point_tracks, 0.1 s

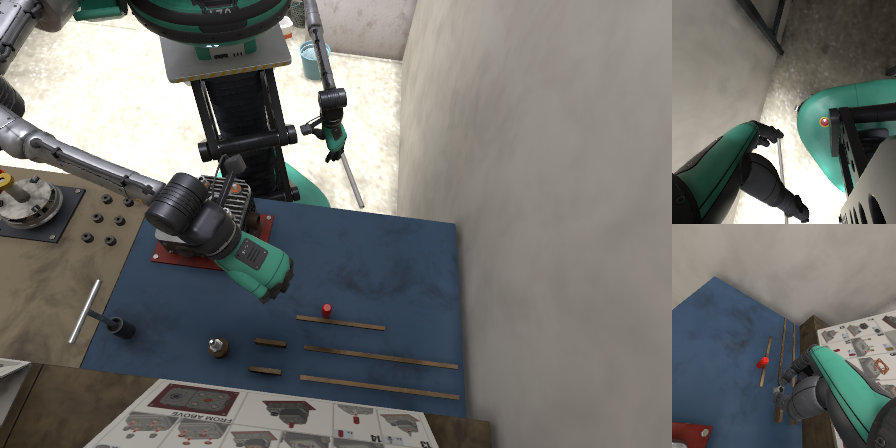R -107 95 619, -5 49 87, 93 35 -14, 1, tips 15 35 124, 16 58 125, 7 45 67, -10 41 59, -22 41 54. L -55 -252 1150, -49 -7 87, -57 -73 -38, 96, tips 15 12 123, 21 -106 124, 4 -106 125, -13 -107 122, -28 -104 102. Base. Camera 1522, 6 -48 -87
0: (263.9, 248.6, 0.515)
1: (266.4, 276.6, 0.621)
2: (277.7, 281.2, 0.618)
3: (0.015, 0.035, 0.124)
4: (0.016, 0.058, 0.125)
5: (0.007, 0.045, 0.067)
6: (-0.010, 0.041, 0.059)
7: (-0.022, 0.041, 0.054)
10: (336.1, 138.4, 1.045)
11: (306.7, 128.3, 1.128)
12: (328.1, 158.2, 1.172)
13: (0.015, 0.012, 0.123)
14: (0.021, -0.106, 0.124)
15: (0.004, -0.106, 0.125)
16: (-0.013, -0.107, 0.122)
17: (-0.028, -0.104, 0.102)
base: (0.000, 0.000, 0.000)

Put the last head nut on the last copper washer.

0: (245.8, 203.8, 0.514)
1: (252.9, 239.5, 0.620)
2: (263.4, 243.6, 0.617)
3: (0.016, 0.041, 0.122)
4: (0.017, 0.053, 0.124)
7: (-0.021, 0.041, 0.054)
10: (336.0, 138.4, 1.045)
11: (306.6, 128.3, 1.128)
12: (328.1, 158.1, 1.171)
